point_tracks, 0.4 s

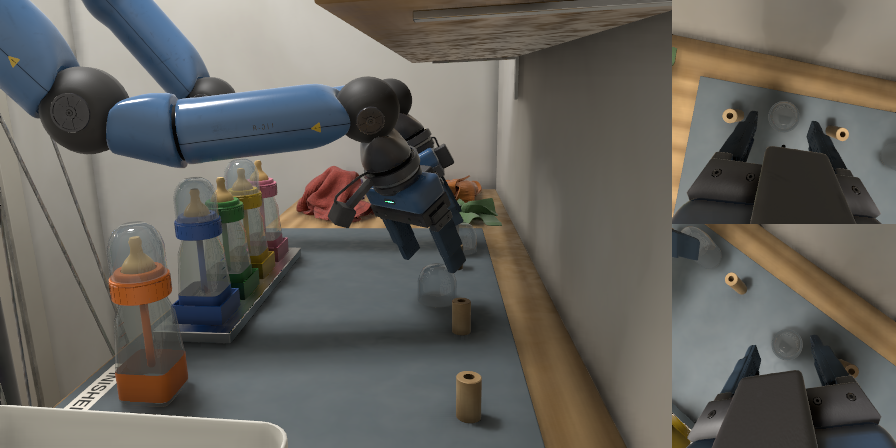R 128 39 763, 41 77 49, 61 16 -78, 72. L 204 -18 989, 50 86 12, -17 24 -95, 72. Base. Camera 306, -5 -97 -24
0: (397.9, 180.6, 0.704)
1: (405.8, 245.6, 0.798)
2: (456.5, 259.5, 0.727)
10: (418.2, 152.9, 0.974)
11: (452.0, 218.7, 0.945)
12: (450.7, 206.9, 1.033)
base: (0.000, 0.000, 0.000)

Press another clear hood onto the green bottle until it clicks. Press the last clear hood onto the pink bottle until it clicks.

0: (406.4, 208.7, 0.718)
1: (413.2, 269.3, 0.812)
2: (463.7, 285.2, 0.740)
10: (428.7, 174.0, 0.979)
11: (462.7, 240.1, 0.950)
12: (460.5, 226.6, 1.037)
